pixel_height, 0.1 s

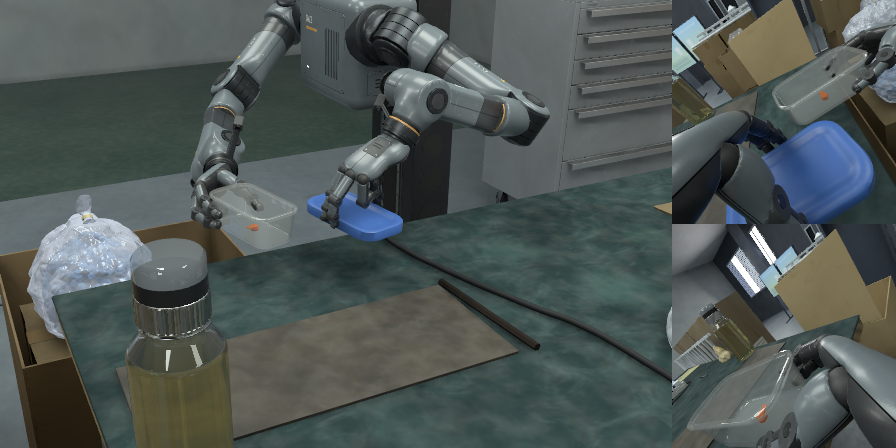R -173 538 1290, 64 29 -71, -74 -1 -67, 70, tips 16 5 124, 28 92 125, 6 90 124, -13 42 57. L 33 521 1256, -13 99 8, 74 4 67, 94, tips 17 8 123, 29 -102 124, 6 -101 125, -14 -43 57. Camera 623, 0 40 92, 100 0 0

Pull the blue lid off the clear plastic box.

R235210085500500500485t504535495i499483500m500481497r500501499 L356234054500500500485t501482503i501506502m499512501r500500500
